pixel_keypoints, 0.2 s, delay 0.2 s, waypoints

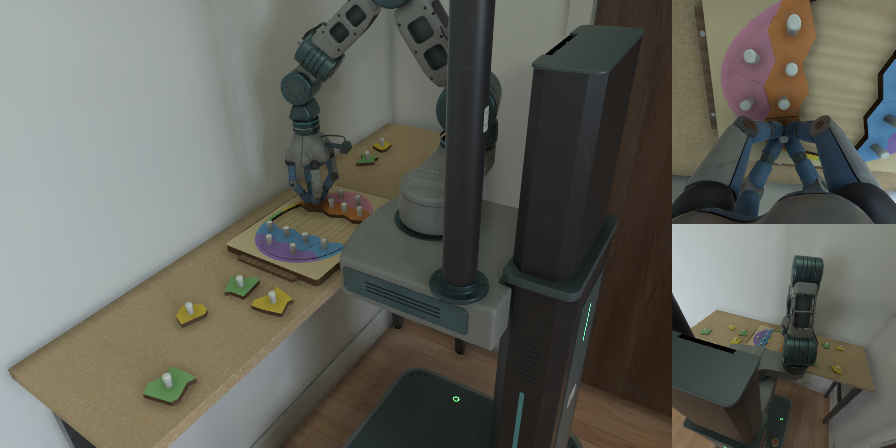R -51 -68 1296, 8 85 52, -96 20 -18, 10, tips 0 -14 158, 14 0 157, 0 14 159, -15 0 157. Base. Camera 1454, -8 -85 -52

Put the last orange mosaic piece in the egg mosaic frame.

R472384500486452501468458499t500492500i508500500m500509499r493500500 B500500500
